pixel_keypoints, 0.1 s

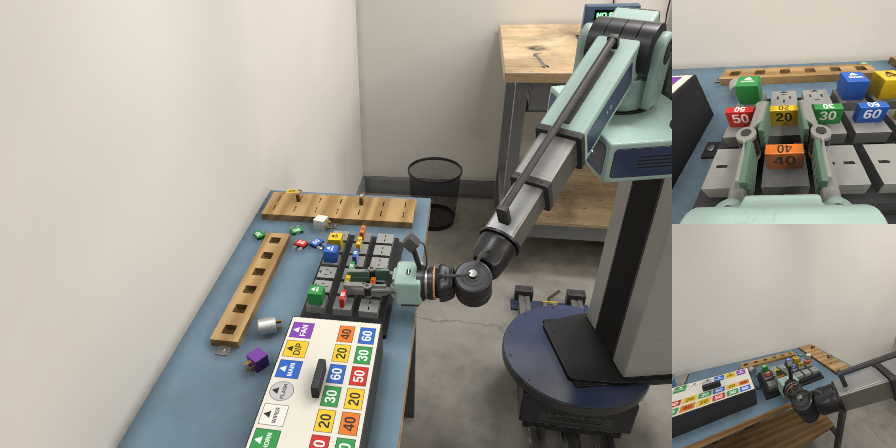R 34 113 1118, -97 1 25, 21 -54 81, 28. Base. Camera 1588, -6 -84 -54

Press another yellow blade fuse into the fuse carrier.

R577586499515589509517580489
